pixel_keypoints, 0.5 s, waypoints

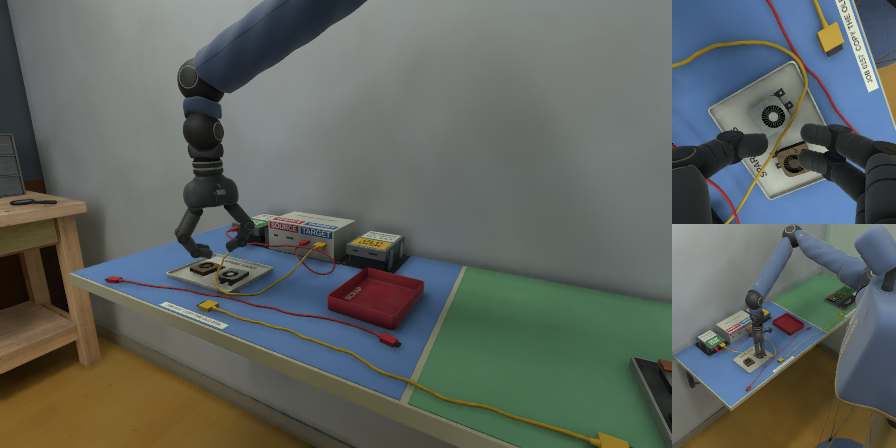R -264 64 763, 2 95 30, -86 17 -48, 32, tips 0 -28 159, 15 26 160, -15 26 160. Base. Camera 332, 2 -97 -26

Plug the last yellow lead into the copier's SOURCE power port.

R374505316388590332370604304t500500500i500500500m500500500 B500500500
